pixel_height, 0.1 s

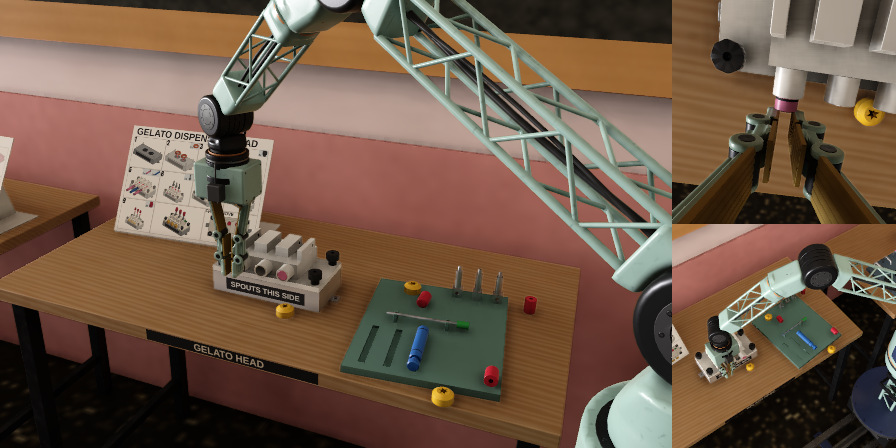R -215 663 1290, 0 100 -1, 93 0 -37, 12. Base. Camera 765, 1 40 92, 100 -2 0

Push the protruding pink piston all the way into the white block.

R234261102502500500499 B500500500
